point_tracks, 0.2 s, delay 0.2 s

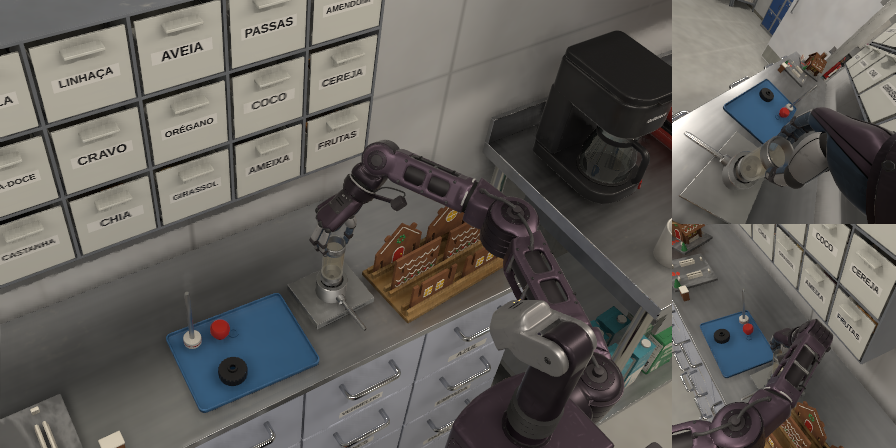R -3 40 1539, -7 67 74, -85 35 -39, 36, tips 12 15 104, 21 64 106, 5 63 105, -8 35 47, -18 34 43. Base. Camera 1322, 6 -68 -73
0: (337.6, 200.5, 1.451)
1: (345.7, 238.3, 1.550)
2: (321.1, 248.6, 1.528)
3: (0.012, 0.015, 0.104)
4: (0.021, 0.064, 0.106)
5: (0.005, 0.063, 0.105)
6: (-0.008, 0.035, 0.047)
7: (-0.018, 0.034, 0.043)
base: (0.000, 0.000, 0.000)

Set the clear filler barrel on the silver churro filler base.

0: (337.9, 202.1, 1.454)
1: (342.7, 241.1, 1.551)
2: (324.5, 248.7, 1.534)
3: (0.014, 0.037, 0.098)
4: (0.019, 0.051, 0.103)
5: (0.005, 0.052, 0.102)
